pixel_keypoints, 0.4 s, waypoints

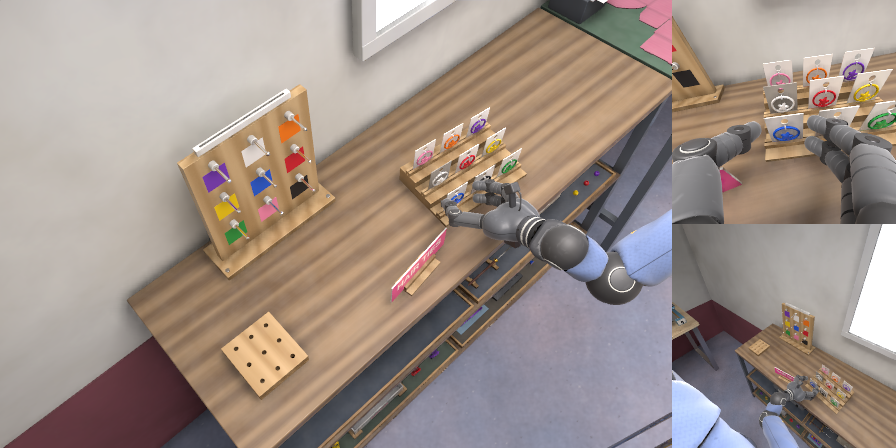R 270 -52 1206, -46 -35 81, 88 -32 36, 59, tips 0 -42 177, 15 40 178, -15 40 178. Base. Camera 1069, -5 -55 -83

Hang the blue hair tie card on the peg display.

R662485511606466509638448511t500500500i500500500 B500500500
